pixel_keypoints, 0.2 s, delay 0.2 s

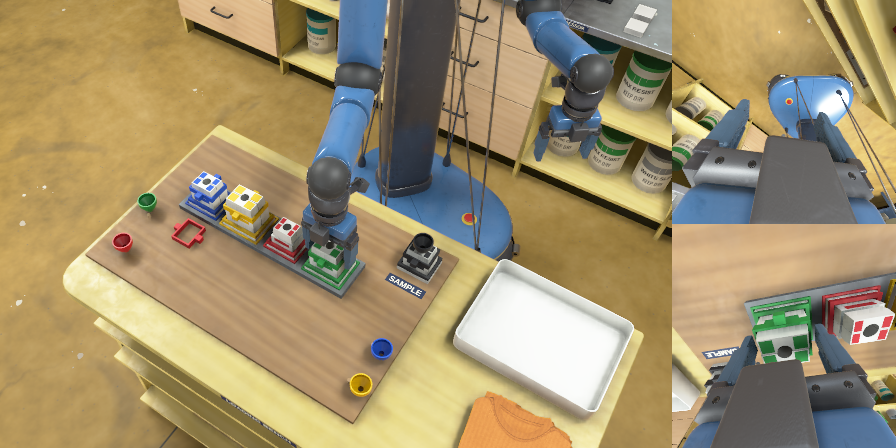R -12 54 1341, 0 60 80, -84 -43 33, 84. L 502 -160 1472, 1 60 80, -100 7 -4, 94. Base. Camera 1188, 0 -60 -80

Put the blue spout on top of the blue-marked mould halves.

R493483499516556498471520500 L738332500 B500500500
